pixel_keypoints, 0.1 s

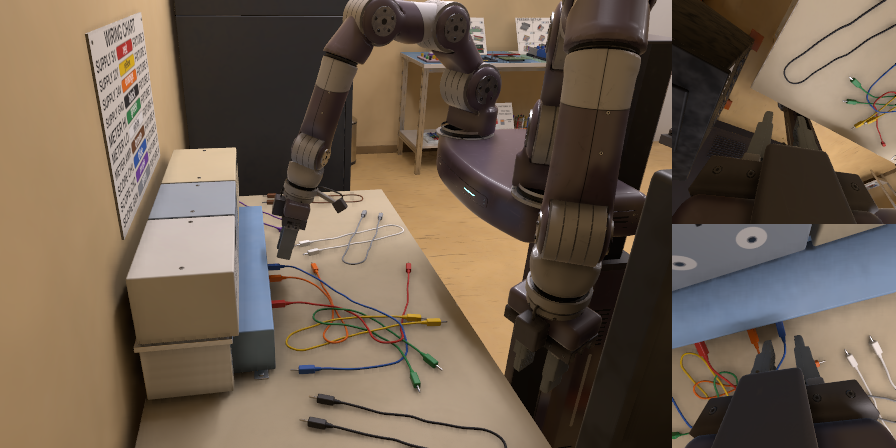R -110 53 1134, -27 88 38, -9 -42 90, 30. L 260 188 684, 6 80 59, -55 -47 69, 32. Base. Camera 1415, 1 -90 -43

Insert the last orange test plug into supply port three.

R466457498452539504457523503 L716616500683696500716735500
